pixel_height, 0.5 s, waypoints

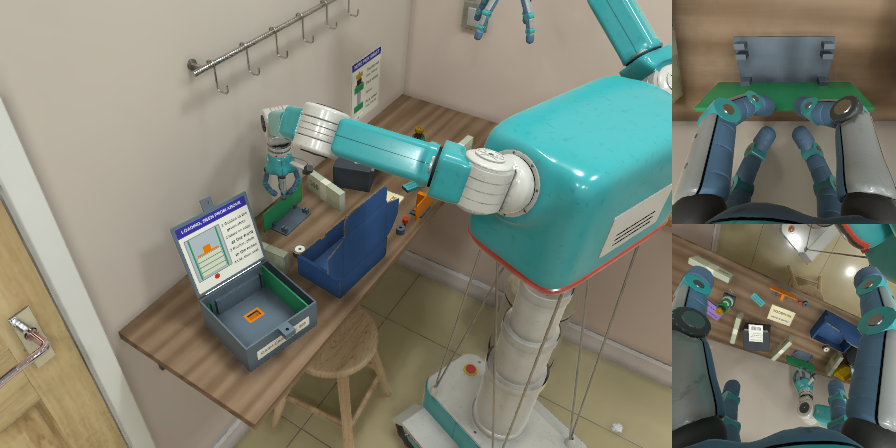R 353 476 1169, 0 100 0, -82 0 -57, 126, tips 0 -73 123, 72 0 123, 0 72 123, -72 0 123. L -144 916 1167, -1 100 1, 19 1 -98, 26, tips 0 20 123, 19 0 123, 0 -20 123, -19 0 123. Base. Camera 1011, 0 66 75, 100 0 0

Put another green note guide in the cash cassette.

R502026534 L281193083500500501501t500501501i500500500m500500501r500500500 B500500500
